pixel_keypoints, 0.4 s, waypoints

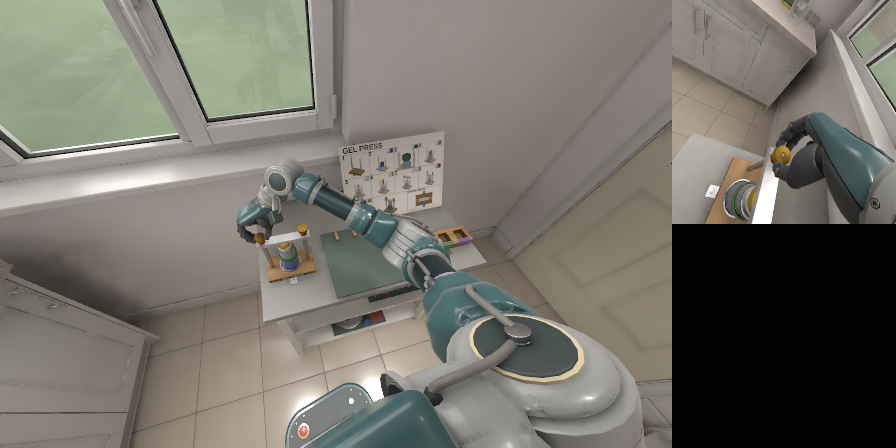R -216 37 663, 1 65 76, -100 7 -5, 21, tips 14 30 124, 24 65 125, 5 66 125, -10 41 64, -21 39 57. Base. Head -26 51. Camera 737, 0 -63 -78

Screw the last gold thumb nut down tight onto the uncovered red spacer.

R411474501427520493419516508t506533485i498483495m500482493r500500496l501501497 B500500500 E500500
